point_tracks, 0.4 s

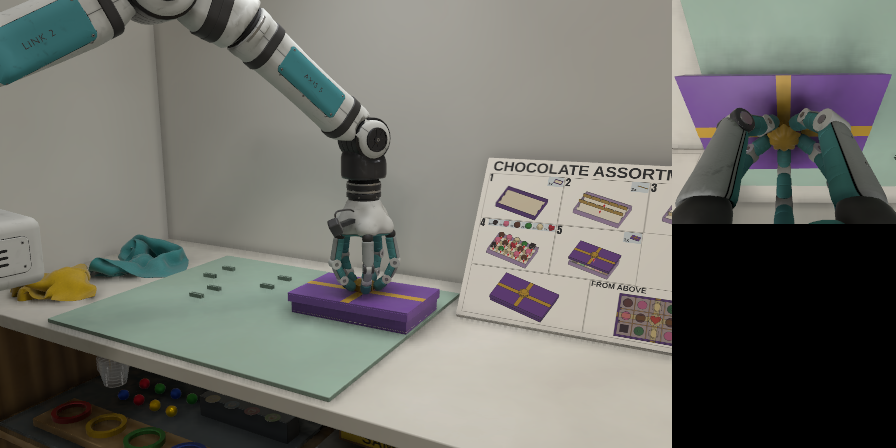R 49 102 1117, 1 98 21, -10 -21 97, 32, tips 0 -23 147, 22 -7 146, 14 20 147, -15 20 146, -24 -7 146. Base. Camera 401, -1 -98 -21
0: (362.7, 214.0, 1.092)
1: (364.8, 285.3, 1.092)
2: (360.6, 276.5, 1.143)
3: (0.000, -0.023, 0.147)
4: (0.022, -0.007, 0.146)
5: (0.014, 0.020, 0.147)
6: (-0.015, 0.020, 0.146)
7: (-0.024, -0.007, 0.146)
base: (0.000, 0.000, 0.000)

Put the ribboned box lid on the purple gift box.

0: (363.0, 218.5, 1.093)
1: (364.4, 288.4, 1.101)
2: (361.5, 282.0, 1.137)
3: (0.000, -0.008, 0.139)
4: (0.002, 0.001, 0.134)
5: (-0.004, 0.000, 0.132)
6: (0.001, 0.001, 0.132)
7: (-0.003, 0.002, 0.134)
